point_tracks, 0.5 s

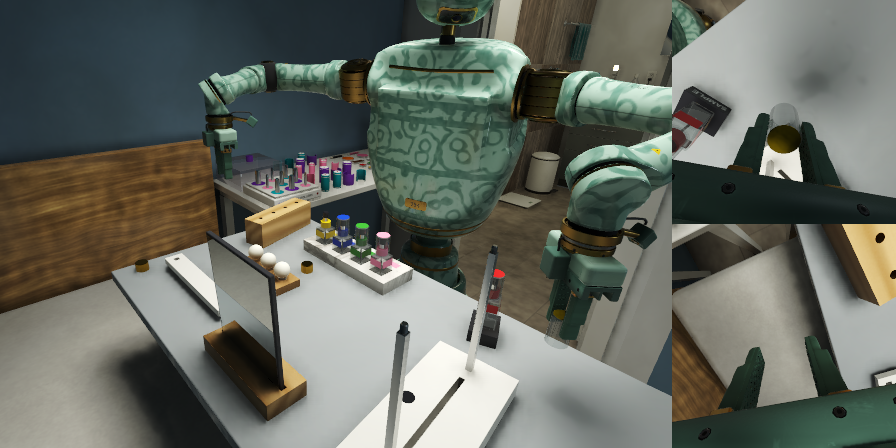R -304 -142 1085, -2 91 41, 56 35 -75, 42. L 325 141 571, -3 92 40, -4 40 -92, 30. Base. Camera 1275, 2 -91 -41
0: (219.4, 126.7, 1.035)
1: (220.0, 168.3, 1.108)
2: (227.9, 174.0, 1.061)
10: (584.6, 246.2, 0.523)
11: (570.1, 332.1, 0.548)
12: (553.3, 310.4, 0.594)
base: (0.000, 0.000, 0.000)

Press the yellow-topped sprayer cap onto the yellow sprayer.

0: (219.4, 126.6, 1.035)
1: (219.9, 168.2, 1.108)
2: (227.9, 174.0, 1.061)
10: (529.7, 174.9, 0.577)
11: (514.6, 251.4, 0.616)
12: (510.8, 245.5, 0.634)
